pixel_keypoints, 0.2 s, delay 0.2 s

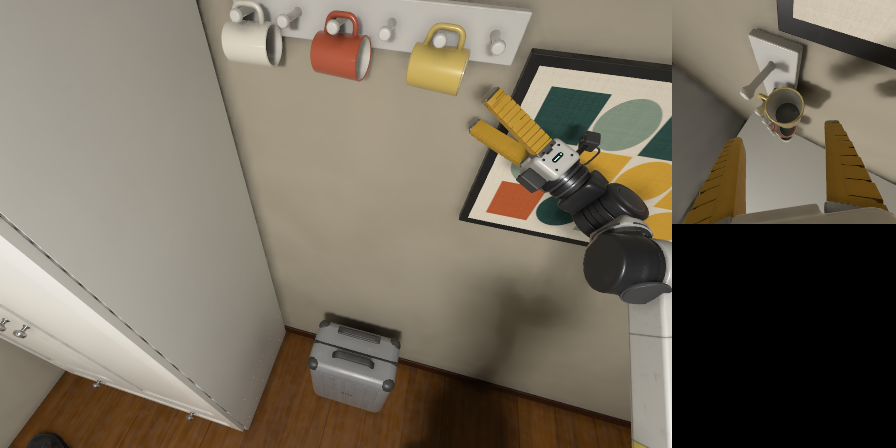R 250 -197 596, -69 -69 22, 23 8 97, 109. Camera 2002, 1 -63 -77

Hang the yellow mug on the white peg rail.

R703455471653364465639400479
